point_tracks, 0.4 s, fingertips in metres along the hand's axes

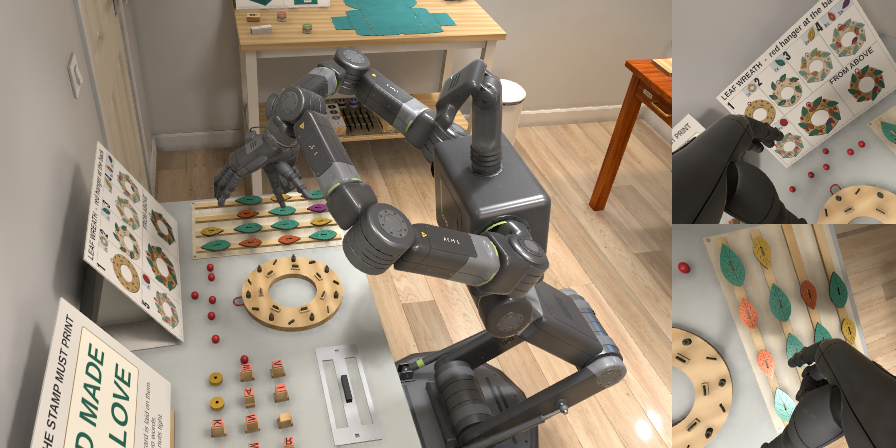R -101 -59 1585, 43 90 11, -55 17 82, 72, tips 15 -12 123, 15 105 124, 6 43 74, -10 40 66, -21 39 60. L -176 -66 1350, -3 79 62, 98 -8 16, 96, tips 15 12 123, 21 -106 124, 4 -106 125, -13 -107 122, -28 -104 102. Base. Camera 1898, 3 -78 -62
0: (271.2, 153.2, 1.572)
1: (302.8, 194.7, 1.548)
2: (283.7, 202.2, 1.623)
3 thumb: (0.015, -0.012, 0.123)
4 index: (0.015, 0.105, 0.124)
5 middle: (0.006, 0.043, 0.074)
6 ring: (-0.010, 0.040, 0.066)
7 little: (-0.021, 0.039, 0.060)
10: (246.2, 140.5, 1.276)
11: (277.5, 188.9, 1.359)
12: (220.6, 193.2, 1.341)
13 thumb: (0.015, 0.012, 0.123)
14 index: (0.021, -0.106, 0.124)
15 middle: (0.004, -0.106, 0.125)
16 ring: (-0.013, -0.107, 0.122)
17 little: (-0.028, -0.104, 0.102)
base: (0.000, 0.000, 0.000)

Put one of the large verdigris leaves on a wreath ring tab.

0: (278.1, 142.4, 1.543)
1: (295.2, 194.6, 1.552)
2: (285.0, 183.7, 1.633)
4 index: (0.015, 0.106, 0.124)
5 middle: (0.006, 0.044, 0.074)
10: (246.2, 140.4, 1.276)
11: (277.5, 188.8, 1.359)
12: (220.6, 193.1, 1.341)
